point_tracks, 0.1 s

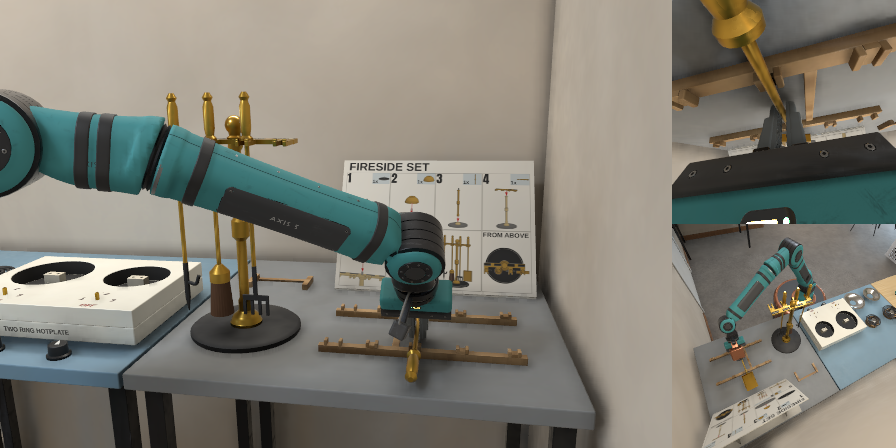R 140 182 983, 13 66 74, -98 -2 19, 8. Base. Camera 425, -2 -97 -23
0: (414.9, 288.8, 0.894)
1: (424.7, 329.4, 0.980)
2: (408.5, 328.4, 0.985)
base: (0.000, 0.000, 0.000)

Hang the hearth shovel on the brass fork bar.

0: (415.4, 282.8, 0.892)
1: (423.3, 323.8, 0.979)
2: (411.3, 323.1, 0.983)
